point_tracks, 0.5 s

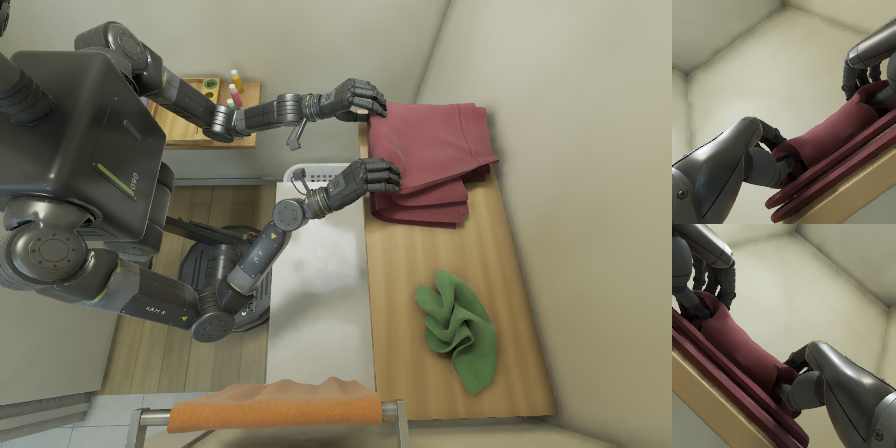R 115 -98 660, 94 -2 33, 26 -58 -77, 3, tips 19 45 121, 21 64 126, 4 62 126, -12 57 122, -27 58 109. L 98 -251 721, 95 23 21, -27 26 93, 4, tips 19 -43 122, 22 -62 126, 4 -61 125, -13 -56 122, -27 -57 109. Base. Camera 987, 3 -39 -92
0: (335.7, 175.0, 0.620)
1: (387.2, 180.4, 0.669)
2: (391.4, 173.0, 0.651)
3: (0.019, 0.045, 0.121)
4: (0.021, 0.064, 0.126)
5: (0.004, 0.062, 0.126)
6: (-0.012, 0.057, 0.122)
7: (-0.027, 0.058, 0.109)
10: (327.9, 97.7, 0.696)
11: (375.5, 117.1, 0.733)
12: (379.6, 111.1, 0.710)
13: (0.019, -0.043, 0.122)
14: (0.022, -0.062, 0.126)
15: (0.004, -0.061, 0.125)
16: (-0.013, -0.056, 0.122)
17: (-0.027, -0.057, 0.109)
base: (0.000, 0.000, 0.000)

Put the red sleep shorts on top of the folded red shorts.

0: (334.5, 173.4, 0.615)
1: (383.4, 184.8, 0.677)
2: (394.5, 165.0, 0.631)
3: (0.015, 0.019, 0.124)
4: (0.021, 0.073, 0.125)
5: (0.004, 0.073, 0.125)
6: (-0.012, 0.072, 0.121)
7: (-0.028, 0.074, 0.109)
10: (326.7, 95.7, 0.691)
11: (371.7, 119.7, 0.744)
12: (382.0, 104.3, 0.689)
13: (0.015, -0.018, 0.124)
14: (0.021, -0.073, 0.125)
15: (0.004, -0.072, 0.125)
16: (-0.013, -0.072, 0.122)
17: (-0.027, -0.074, 0.109)
